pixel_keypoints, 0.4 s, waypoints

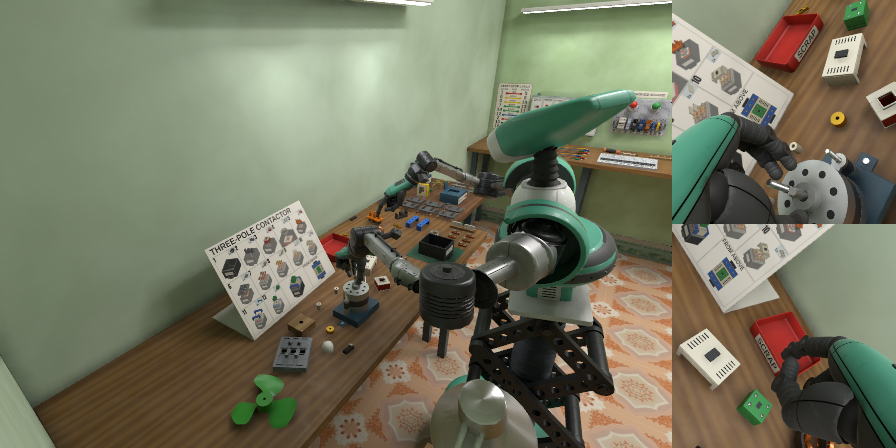R 219 -39 1364, 4 89 45, -99 -2 12, 0, tips 33 78 94, 29 110 121, 5 40 64, -10 37 58, -22 37 55. L 60 160 1117, 4 90 44, 37 40 -84, 35, tips 14 -22 124, 24 -71 125, 6 -72 125, -10 -40 66, -22 -39 59. Base. Camera 1578, -4 -90 -44

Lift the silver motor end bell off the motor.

R558438500t500500500i499499500m500500500r500500500l500500500 L518537510521593513516581506t500500500i500501500r500500500l500500500 B500501500
